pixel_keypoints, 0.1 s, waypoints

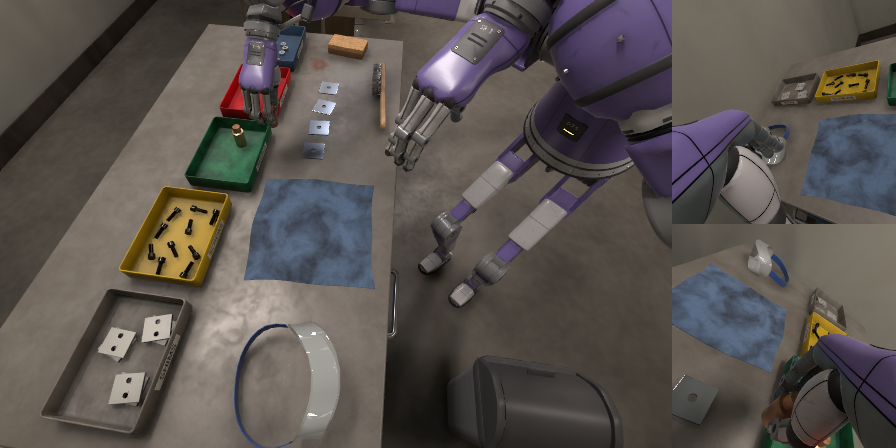R -140 -240 676, 0 52 85, -22 83 -51, 17, tips 15 32 124, 22 65 125, 4 64 125, -12 60 122. L 122 -123 418, -1 52 85, 80 -51 32, 96, tips 15 12 123, 21 -106 124, 4 -106 125, -13 -107 122. Camera 1106, 1 -52 -85

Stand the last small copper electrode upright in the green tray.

R379293475399363473393374484t502513496i499490497m500496499r500500500 L620225500619336500558389500
